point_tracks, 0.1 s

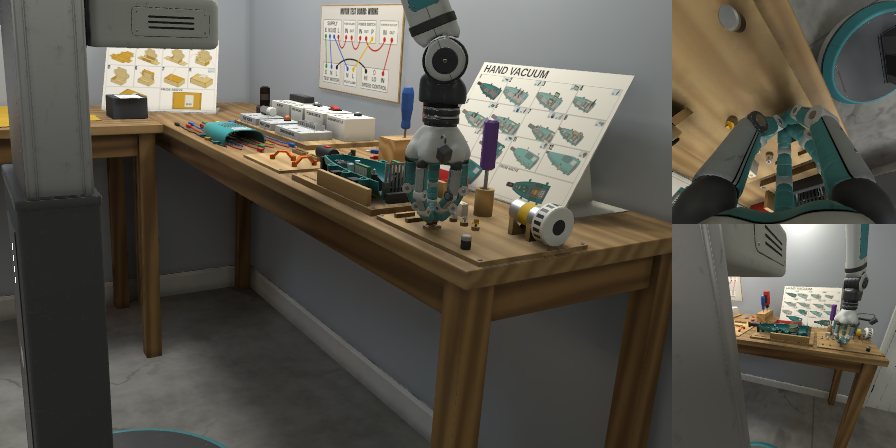R 164 -18 1172, -4 96 27, -54 -25 80, 4, tips 0 -6 145, 13 -5 146, 6 10 145, -6 10 145, -13 -5 146. Base. Camera 1179, 4 -96 -27
0: (437.9, 141.1, 1.140)
1: (436.9, 213.7, 1.163)
2: (427.7, 210.4, 1.182)
3: (0.000, -0.006, 0.145)
4: (0.013, -0.005, 0.146)
5: (0.006, 0.010, 0.145)
6: (-0.006, 0.010, 0.145)
7: (-0.013, -0.005, 0.146)
base: (0.000, 0.000, 0.000)

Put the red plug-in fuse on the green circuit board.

0: (437.9, 141.1, 1.140)
1: (436.2, 213.5, 1.164)
2: (428.5, 210.6, 1.180)
3: (0.000, 0.004, 0.138)
4: (-0.003, 0.001, 0.135)
5: (-0.002, -0.003, 0.136)
6: (0.002, -0.004, 0.136)
7: (0.002, 0.002, 0.136)
